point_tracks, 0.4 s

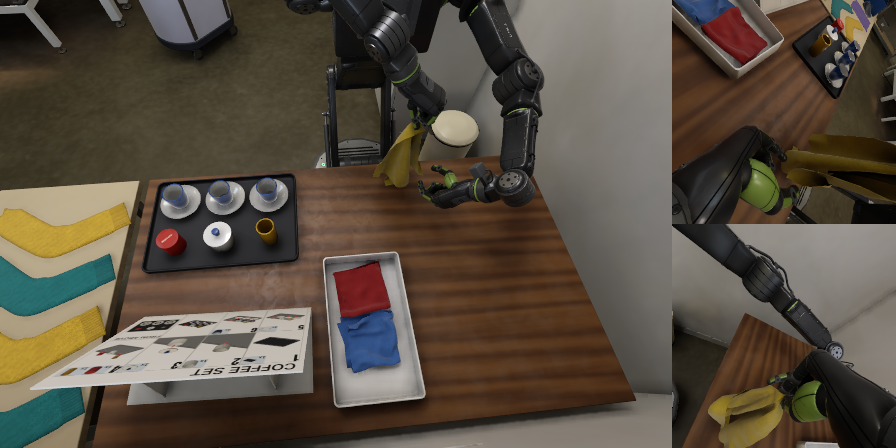R 195 -238 718, -1 45 89, 98 20 -9, 0, tips 6 45 122, 18 45 123, 6 45 63, -10 43 56, -22 41 51. L 249 -127 824, -32 -62 71, 58 -72 -37, 22, tips 15 -21 124, 15 -72 126, 6 -44 74, -10 -40 66, -21 -39 60. Base. Camera 802, 1 -44 -90
0: (432.6, 77.2, 0.611)
1: (413.5, 121.2, 0.719)
2: (422.0, 122.6, 0.717)
3: (0.006, 0.045, 0.122)
4: (0.018, 0.045, 0.123)
5: (0.006, 0.045, 0.063)
6: (-0.010, 0.043, 0.056)
7: (-0.022, 0.041, 0.051)
10: (453.8, 201.4, 0.739)
11: (432.6, 169.9, 0.816)
12: (421.7, 182.1, 0.832)
13: (0.015, -0.021, 0.124)
14: (0.015, -0.072, 0.126)
15: (0.006, -0.044, 0.074)
16: (-0.010, -0.040, 0.066)
17: (-0.021, -0.039, 0.060)
base: (0.000, 0.000, 0.000)

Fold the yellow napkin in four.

3: (0.017, 0.057, 0.117)
4: (0.020, 0.031, 0.117)
6: (-0.010, 0.043, 0.055)
7: (-0.021, 0.041, 0.051)
10: (444.9, 200.4, 0.754)
11: (428.0, 168.9, 0.832)
12: (418.0, 178.9, 0.847)
13: (0.015, -0.022, 0.124)
14: (0.015, -0.071, 0.125)
15: (0.006, -0.043, 0.074)
